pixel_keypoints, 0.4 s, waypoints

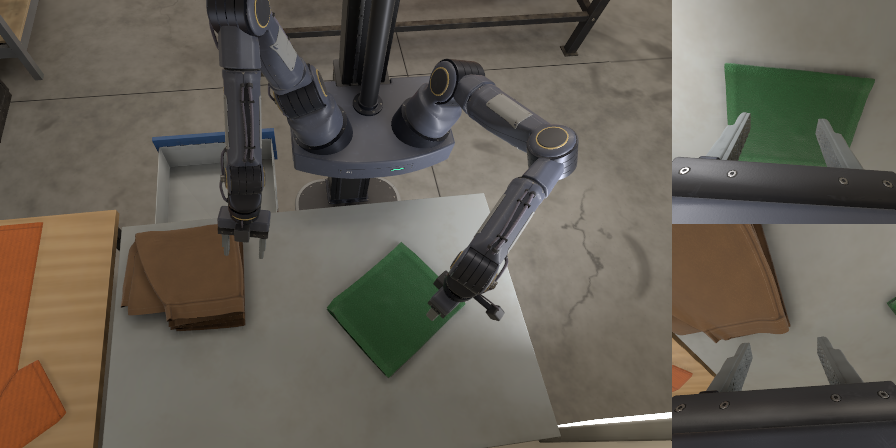R -219 65 1068, -15 71 69, 99 10 10, 70. L 252 188 1052, -4 44 90, -74 59 -32, 71. Base. Camera 1998, 4 -44 -89

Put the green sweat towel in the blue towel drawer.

R479516483459566491494549507 L620594500 B500500500
